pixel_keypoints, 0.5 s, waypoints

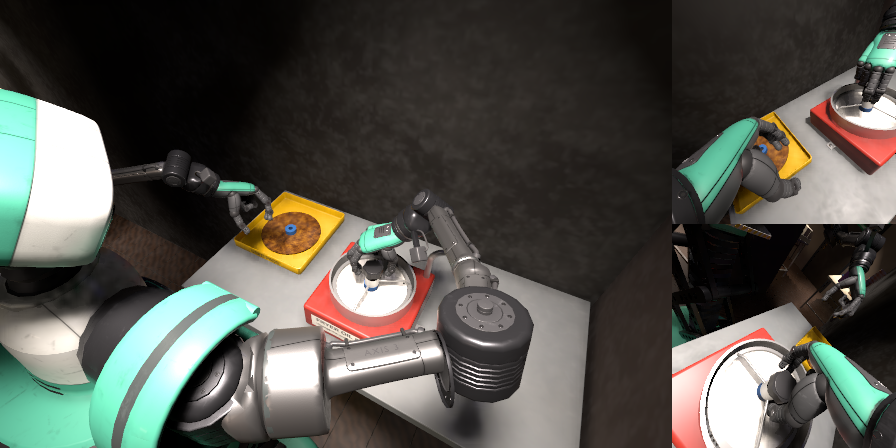R 86 107 819, 3 72 70, -98 -12 17, 55, tips 15 12 124, 24 81 125, 6 81 125, -10 40 66, -21 39 60. L -198 -5 880, 32 85 42, -69 51 -52, 51, tips 15 -14 125, 23 -80 126, 7 -80 125, -10 -40 66, -21 -39 60. Base. Camera 804, -2 -72 -69

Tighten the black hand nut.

R539511503546549537527582466t500500500i500501500m500500500r500500500l500500500 L400431501408507498433484503t500500500i500500500m500500500r500500500l500500500 B500500500
